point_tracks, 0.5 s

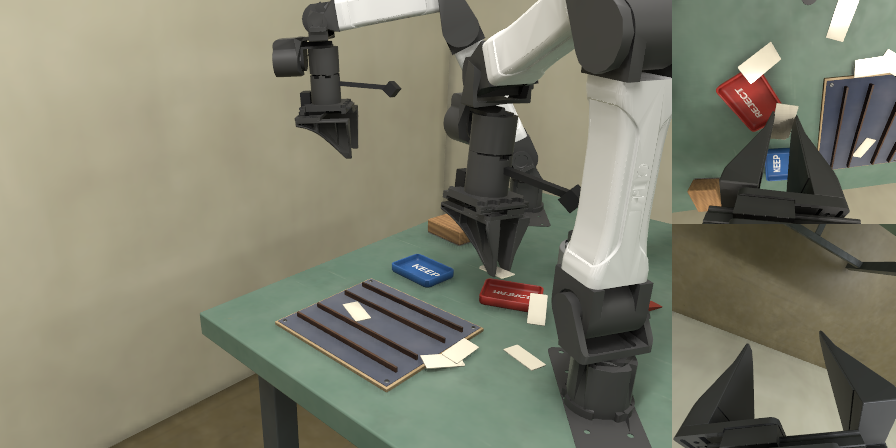R 31 -150 1193, 6 93 35, -19 36 -91, 75. L 216 56 798, -5 95 31, -89 10 -44, 21. Camera 1212, -2 -93 -37
0: (347.3, 84.9, 1.150)
1: (354.6, 141.0, 1.236)
2: (346.5, 152.8, 1.149)
10: (510.8, 176.6, 0.761)
11: (486.5, 267.4, 0.789)
12: (510.4, 263.3, 0.807)

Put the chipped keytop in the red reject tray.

10: (521.3, 185.2, 0.780)
11: (507.1, 275.1, 0.806)
12: (521.3, 266.7, 0.832)
